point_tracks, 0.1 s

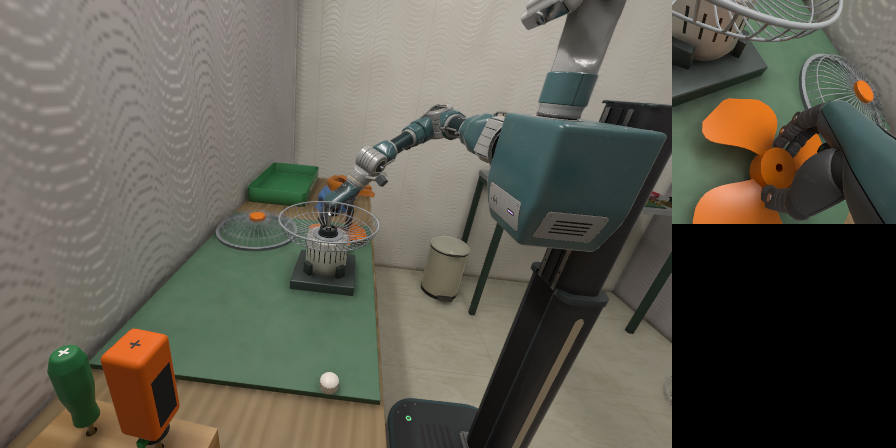R 4 11 957, -4 90 43, -93 12 -35, 39, tips 15 18 125, 24 72 126, 6 72 125, -10 40 66, -22 39 59. Base. Camera 464, 8 -91 -42
0: (338.1, 189.2, 0.905)
1: (345.2, 225.5, 0.967)
2: (327.3, 228.0, 0.947)
3: (0.015, 0.018, 0.125)
4: (0.024, 0.072, 0.126)
5: (0.006, 0.072, 0.125)
6: (-0.010, 0.040, 0.066)
7: (-0.022, 0.039, 0.059)
base: (0.000, 0.000, 0.000)

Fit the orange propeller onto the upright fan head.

0: (340.3, 174.8, 0.904)
1: (344.6, 212.4, 0.962)
2: (332.2, 214.0, 0.948)
3: (0.017, 0.048, 0.116)
4: (0.023, 0.059, 0.122)
5: (0.006, 0.060, 0.120)
6: (-0.010, 0.040, 0.063)
7: (-0.021, 0.039, 0.056)
